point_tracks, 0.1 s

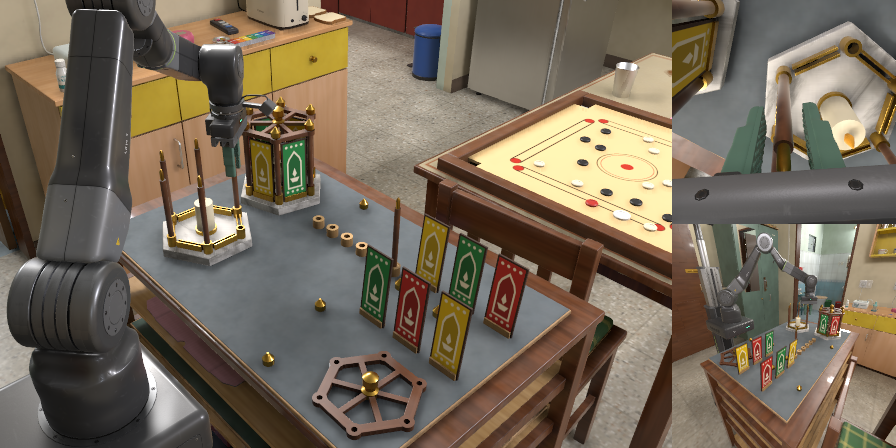R -218 -121 1402, 0 83 55, -13 55 -83, 28. Base. Camera 830, 0 -83 -55
0: (227.0, 113.3, 1.336)
1: (234.9, 160.5, 1.422)
2: (229.1, 171.2, 1.383)
base: (0.000, 0.000, 0.000)

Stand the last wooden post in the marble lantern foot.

0: (226.1, 99.1, 1.319)
1: (234.1, 147.8, 1.405)
2: (228.2, 158.3, 1.365)
